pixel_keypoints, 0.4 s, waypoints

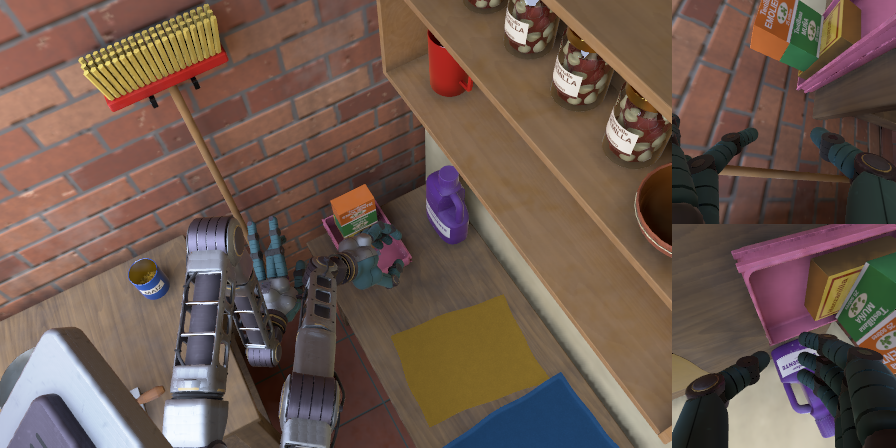R 165 86 1896, 59 -13 80, -40 -90 16, 48, tips 0 -39 232, 37 36 234, 0 36 234, -37 36 234. L -140 96 1951, 16 -72 67, 44 66 61, 90, tips 0 61 232, 37 -164 207, 0 -58 235, -37 -164 207. Camera 1798, -13 -50 -85

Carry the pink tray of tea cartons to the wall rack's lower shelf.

R532552503559559502548525503t500500500i500501500m500501500r500501500 L446592503462562501446531504t500500500i500500501m500500500r500500501
